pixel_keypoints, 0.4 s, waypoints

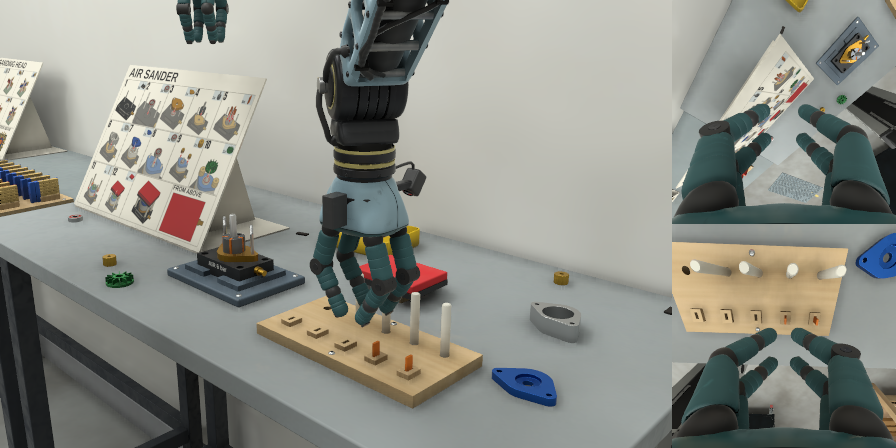R 28 80 733, 1 95 30, 74 20 -65, 14, tips 19 -15 131, 19 15 131, -19 15 131, -19 -15 131. L -208 -303 1139, 1 96 30, -9 29 -95, 28, tips 18 22 131, 19 -22 131, -19 -22 131, -19 22 131. Base. Camera 1258, -1 -96 -29

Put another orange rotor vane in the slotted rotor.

R528516519515670520541688515t500499501i500500500m500500500r500500500 L363117501364216499373214503t500499499i500500499m500500500r500500500 B500500500
